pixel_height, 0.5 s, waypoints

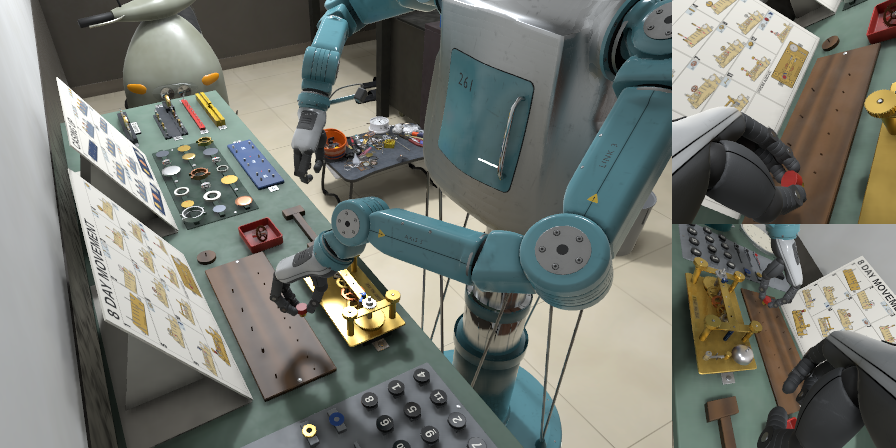R -71 561 934, 1 100 0, -39 0 -92, 10, tips 18 30 106, 17 65 108, 6 44 74. L -82 642 649, 0 100 0, 99 0 -13, 12, tips 16 -35 123, 24 -61 125, 7 -62 125. Base. Camera 717, -2 59 81, 100 4 0

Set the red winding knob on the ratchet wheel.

R312177156500500500501t500500500i500500500m500500500 L337283117500500500488t501488496i499505499m500506498
